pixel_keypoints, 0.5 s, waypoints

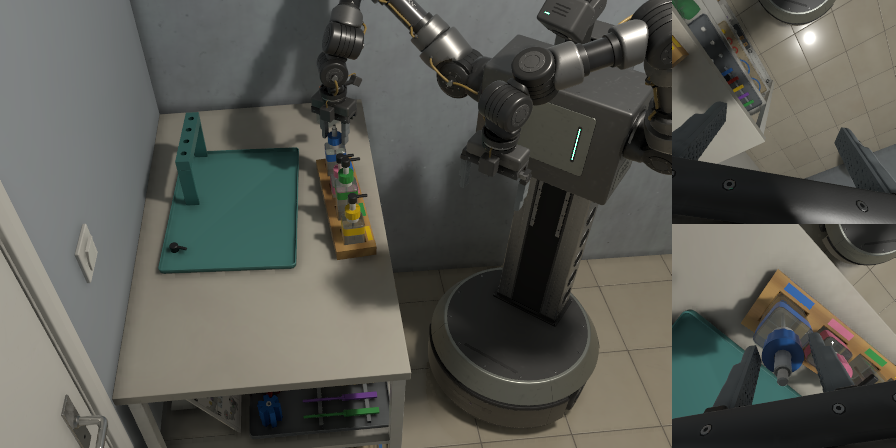R -2 -234 1856, 3 71 71, 86 33 -38, 49. L 312 -65 1402, 4 71 71, 80 40 -44, 110. Base. Camera 1289, -4 -71 -71

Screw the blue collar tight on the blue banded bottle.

R497312500487374486508361514 L661381500 B500500500
